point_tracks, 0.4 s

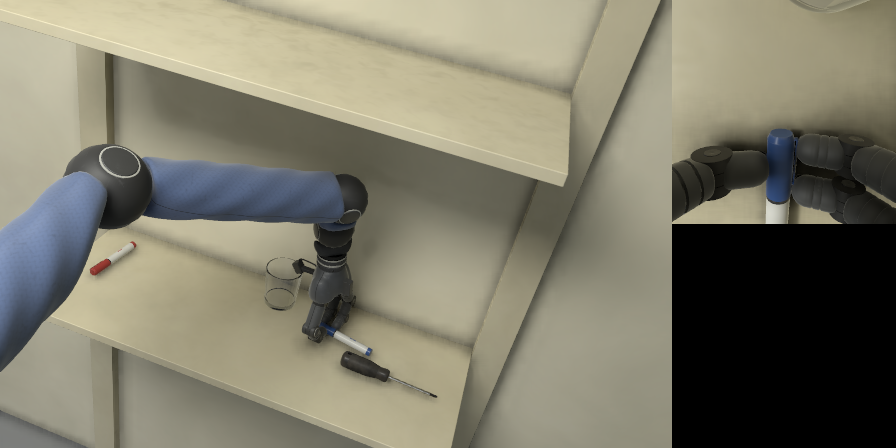R -21 228 1392, -6 84 55, 51 -44 74, 15, tips 0 -21 158, 15 17 159, -15 16 160. Camera 940, 17 -83 -53
0: (328.7, 285.2, 1.327)
1: (321.1, 333.6, 1.380)
2: (329.6, 324.4, 1.405)
3: (0.000, -0.021, 0.158)
4: (0.015, 0.017, 0.159)
5: (-0.015, 0.016, 0.160)

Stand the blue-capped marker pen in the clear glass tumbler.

0: (329.4, 281.7, 1.322)
1: (323.6, 328.4, 1.380)
2: (328.5, 323.2, 1.395)
3: (0.000, -0.016, 0.156)
4: (0.015, 0.013, 0.157)
5: (-0.015, 0.013, 0.158)
